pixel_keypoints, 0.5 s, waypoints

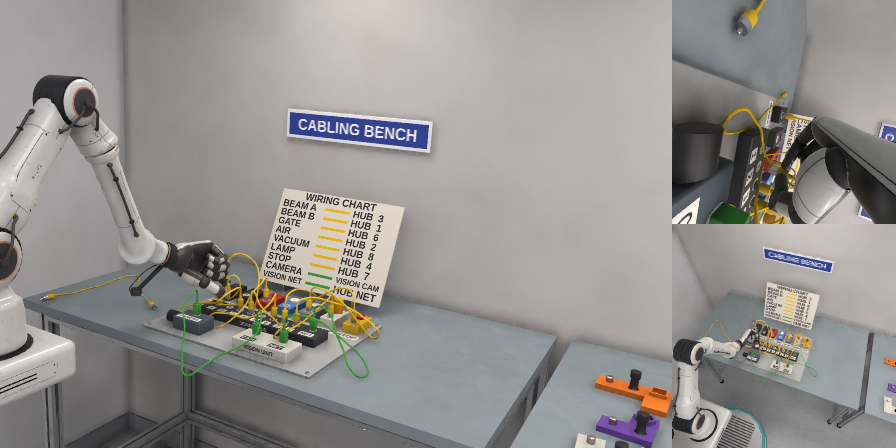R -285 180 1776, 84 53 12, 0 -21 98, 1, tips 28 50 154, 26 80 157, 9 65 88, -14 62 79, -32 59 72. Base. Camera 671, 6 -97 -22

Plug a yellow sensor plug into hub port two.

R363569504400605506401602501t501511495i501492496m500500500r500500500l501500500 B500500500
